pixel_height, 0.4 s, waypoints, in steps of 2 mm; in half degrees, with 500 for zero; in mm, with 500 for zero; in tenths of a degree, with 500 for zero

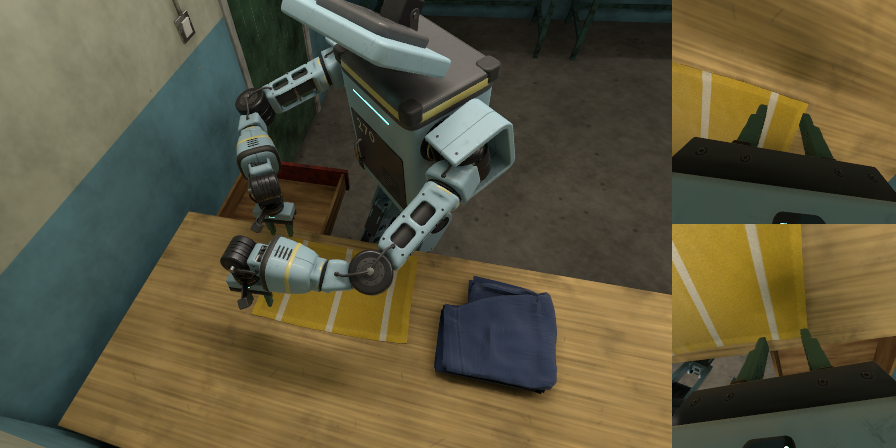R -259 943 678, 0 100 0, -98 0 19, 46. L -300 943 451, -2 100 -8, -98 0 18, 46. Base. Camera 1893, -8 80 59, 100 10 0

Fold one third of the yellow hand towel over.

R281231475500500500500 L259299475500500500500 B501493441
